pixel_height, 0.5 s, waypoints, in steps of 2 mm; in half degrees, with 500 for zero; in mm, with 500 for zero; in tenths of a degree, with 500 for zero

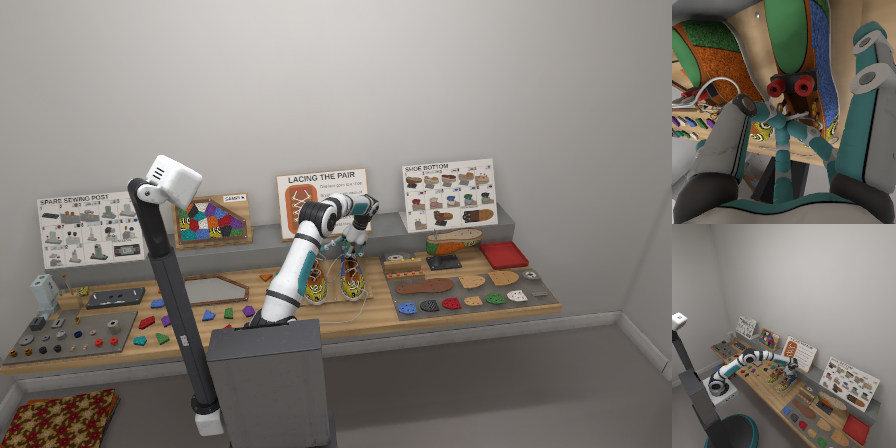R -7 1066 1475, -36 93 1, 45 18 -88, 1, tips 0 -10 134, 101 -33 138, 7 8 134, -4 2 135, -106 -34 136. Base. Camera 1203, -3 53 85, 100 5 0

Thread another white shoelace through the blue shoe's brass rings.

R347254068502495503499t500503497i500500500m497498498r503499499l500500500 B500500500
